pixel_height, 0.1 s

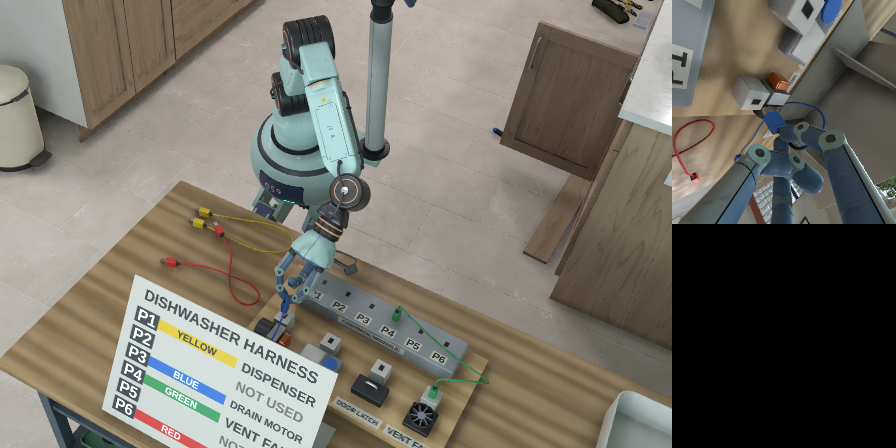R 2 1207 931, -46 69 -56, -31 -72 -62, 11, tips 0 28 102, 8 -1 142, -5 -1 141. Base. Camera 1333, 6 72 69, 100 -9 0

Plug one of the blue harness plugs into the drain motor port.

R286296125500500500509t500500500i480498487m520498487 B500500500
